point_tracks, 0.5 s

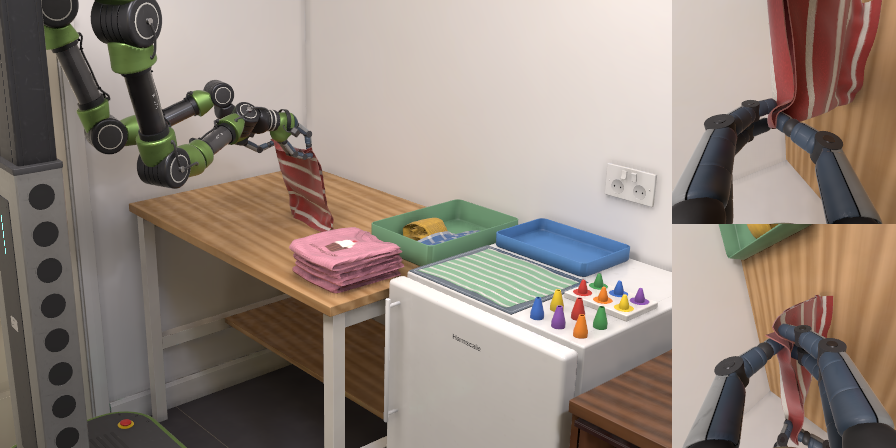R -83 -205 2740, 57 60 56, -60 77 -21, 0, tips 0 -6 145, 12 2 147, -12 4 147. L -187 -241 2869, 81 33 48, -43 90 12, 0, tips 0 -7 141, 12 -16 147, -12 -21 144. Base. Camera 956, 0 -94 -33
0: (280.8, 124.2, 2.672)
1: (308.2, 148.9, 2.742)
2: (303.9, 154.2, 2.738)
3: (0.000, -0.006, 0.145)
4: (0.012, 0.002, 0.147)
5: (-0.012, 0.004, 0.147)
10: (238.4, 128.2, 2.812)
11: (271.4, 146.1, 2.871)
12: (274.2, 140.1, 2.868)
13: (0.000, -0.007, 0.141)
14: (0.012, -0.016, 0.147)
15: (-0.012, -0.021, 0.144)
base: (0.000, 0.000, 0.000)

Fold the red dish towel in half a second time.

0: (253.2, 160.2, 2.647)
1: (281.0, 184.9, 2.716)
2: (276.6, 190.2, 2.712)
3: (0.000, 0.026, 0.123)
4: (0.012, -0.025, 0.130)
5: (-0.012, -0.021, 0.132)
10: (214.3, 156.6, 2.784)
11: (244.2, 179.9, 2.844)
12: (247.9, 174.4, 2.843)
13: (0.000, -0.014, 0.137)
14: (0.012, -0.001, 0.141)
15: (-0.012, -0.022, 0.144)
